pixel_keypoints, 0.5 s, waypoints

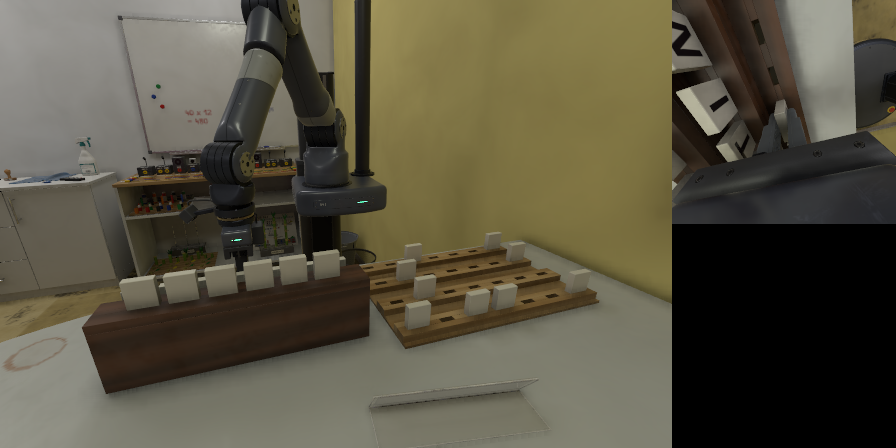R -175 109 578, 3 94 33, -27 -31 91, 12. Base. Camera 359, -3 -95 -32

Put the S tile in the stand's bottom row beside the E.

R402503507410594516410586497 B500500500
